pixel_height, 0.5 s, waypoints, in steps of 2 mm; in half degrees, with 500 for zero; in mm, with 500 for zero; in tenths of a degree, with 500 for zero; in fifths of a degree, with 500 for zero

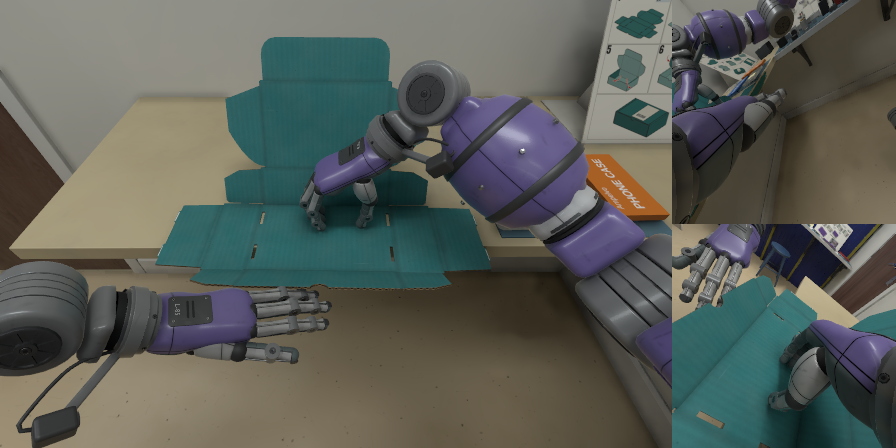R 7 366 347, 0 100 1, -100 0 0, 46, tips 14 16 124, 20 76 125, 4 78 125, -12 78 122. L -104 413 162, 21 97 8, -92 23 -32, 29, tips 55 -104 74, 26 -143 97, 4 -153 102, -16 -143 99. Base. Head 0 47. Camera 1144, 0 73 68, 100 0 0

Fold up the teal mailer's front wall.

R340227383499499499499t502502500i502503500m501500500r500500500 L257310390489475522499t500500500r494497496 B500500500
